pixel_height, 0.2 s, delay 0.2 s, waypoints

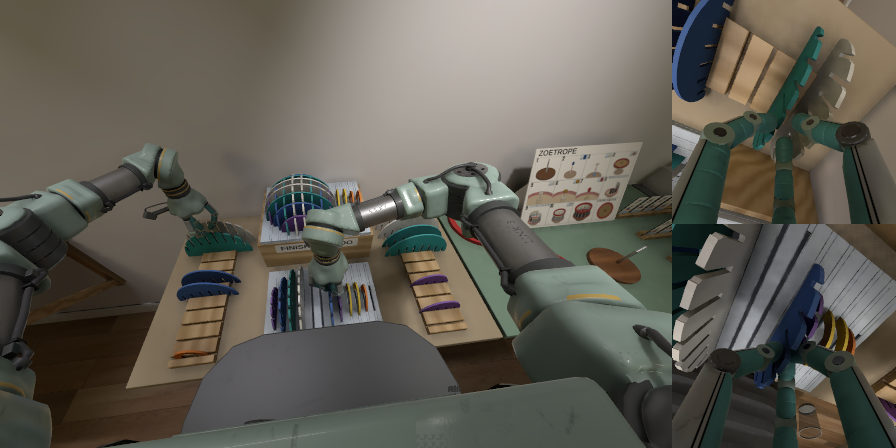R -15 572 269, 3 100 -4, 99 -2 12, 0, tips 0 -9 145, 5 5 144, -4 5 144. L -413 542 452, 0 100 0, -92 0 40, 18, tips 0 17 147, 14 -8 146, -15 -9 146. Base. Camera 683, 0 76 66, 100 0 0

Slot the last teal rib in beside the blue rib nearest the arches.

R330287110500500500540t500531476i468479465m533479465 L204227141500500500499t500500500i500500500m500500500 B500500500
